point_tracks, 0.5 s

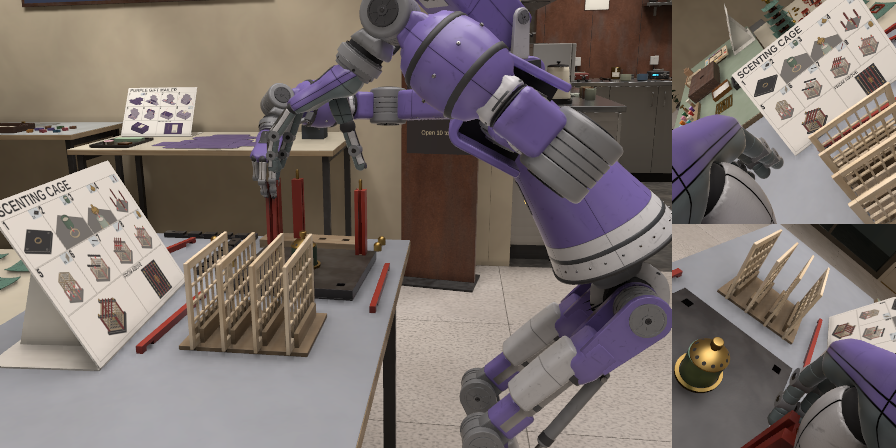R -147 -77 1559, 0 97 26, -21 25 -94, 21, tips 15 28 124, 24 64 125, 6 63 125, -10 42 58. L -24 -88 961, 2 97 25, 98 2 -17, 96, tips 15 12 123, 21 -106 124, 4 -106 125, -13 -107 122. Base. Camera 481, -2 -97 -25
0: (270.1, 137.8, 1.527)
1: (273.7, 188.0, 1.578)
2: (268.5, 191.6, 1.539)
3: (0.015, 0.028, 0.124)
4: (0.024, 0.064, 0.125)
5: (0.006, 0.063, 0.125)
6: (-0.010, 0.042, 0.058)
10: (315.4, 74.4, 0.931)
11: (358.4, 161.1, 0.951)
12: (278.3, 160.6, 0.971)
13: (0.015, 0.012, 0.123)
14: (0.021, -0.106, 0.124)
15: (0.004, -0.106, 0.125)
16: (-0.013, -0.107, 0.122)
base: (0.000, 0.000, 0.000)

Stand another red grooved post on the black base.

0: (270.0, 140.3, 1.528)
1: (272.7, 191.0, 1.572)
2: (269.5, 193.4, 1.548)
3: (0.015, 0.034, 0.123)
4: (0.024, 0.062, 0.124)
5: (0.006, 0.058, 0.124)
10: (315.3, 74.4, 0.931)
11: (358.2, 161.1, 0.951)
12: (278.2, 160.5, 0.971)
